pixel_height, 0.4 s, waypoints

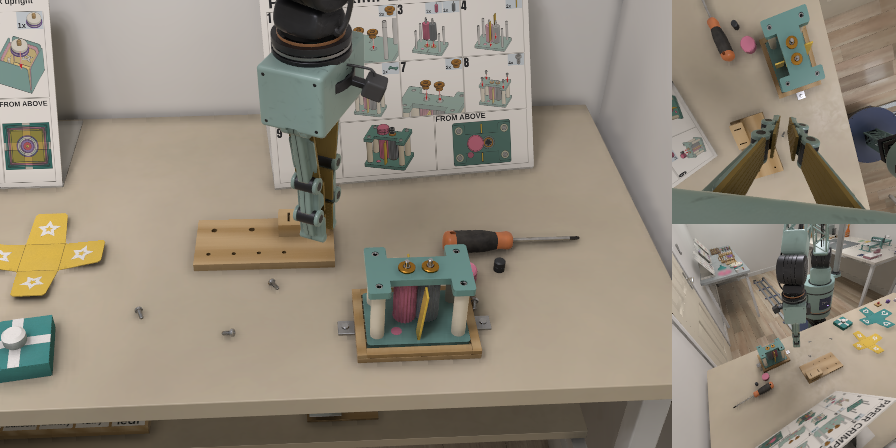R -26 729 907, 1 100 -1, -41 0 -91, 17. Base. Camera 869, 0 63 77, 100 0 0

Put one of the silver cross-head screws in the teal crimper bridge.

R263244070501532501500 B500500500
